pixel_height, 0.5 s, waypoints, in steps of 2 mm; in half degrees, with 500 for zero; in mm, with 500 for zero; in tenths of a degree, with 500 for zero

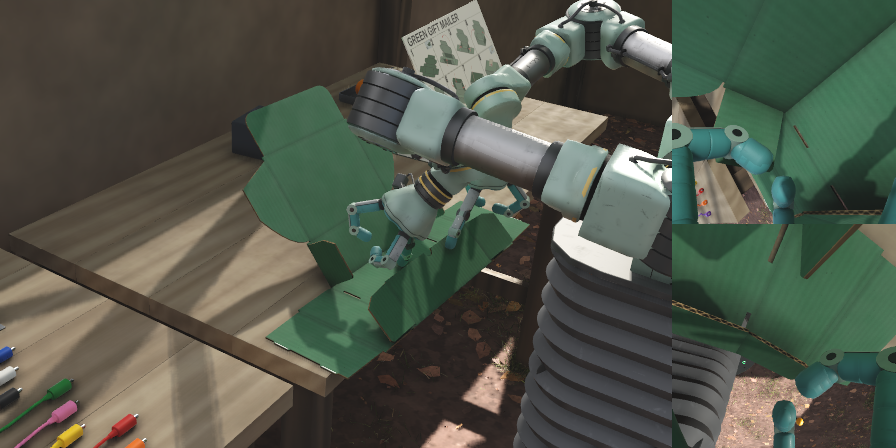R 299 709 1338, 9 99 9, 63 -12 77, 85, tips 0 -113 125, 17 9 108, -17 10 108. L 72 701 1184, -65 76 -2, 59 51 62, 84, tips 0 112 127, 16 -9 108, -16 -10 108. Base. Camera 1539, 2 48 88, 100 -5 0

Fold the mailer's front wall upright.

R485220415501502499499t500501501i500500500m500500500 L360263414493500505498t500497500i500500500m500500500 B500500500
